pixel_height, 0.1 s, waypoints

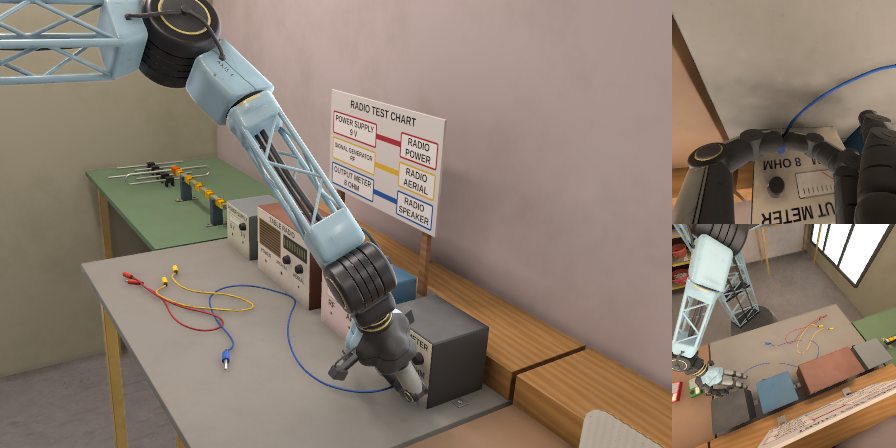R 125 638 974, 28 88 37, -57 -16 80, 0, tips 0 -13 157, 30 104 172, 0 10 161, -30 99 175. Camera 680, 1 34 94, 100 -3 0

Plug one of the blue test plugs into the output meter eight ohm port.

R398382042500500500502t500494501i500513491m500505498r500517489
